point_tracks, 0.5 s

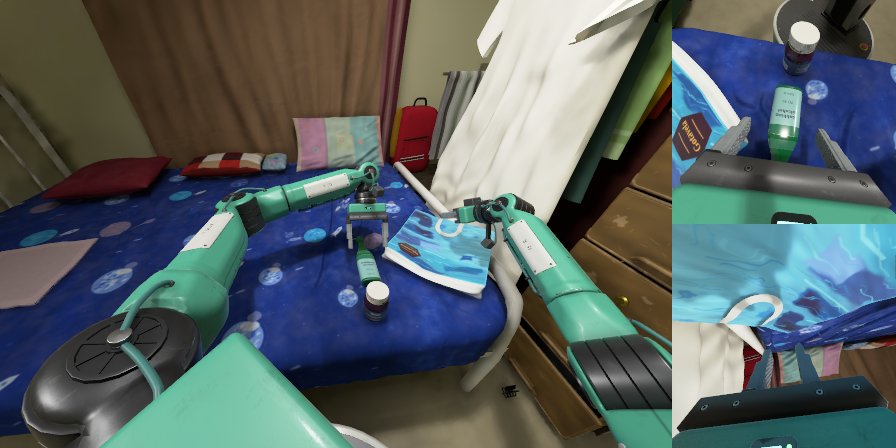R 396 -33 774, -25 0 97, -95 17 -25, 33. L 96 60 678, 4 100 -4, -100 4 -7, 95. Camera 526, 0 -81 -59
0: (480.1, 211.4, 0.658)
1: (455.9, 212.1, 0.781)
2: (443.1, 214.6, 0.768)
10: (365.1, 203.5, 0.682)
11: (348.0, 243.8, 0.674)
12: (385.5, 242.1, 0.682)

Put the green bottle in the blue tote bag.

0: (478.7, 214.4, 0.665)
1: (454.9, 214.6, 0.787)
2: (442.3, 217.1, 0.774)
10: (364.8, 206.3, 0.688)
11: (347.9, 246.3, 0.680)
12: (385.1, 244.6, 0.688)
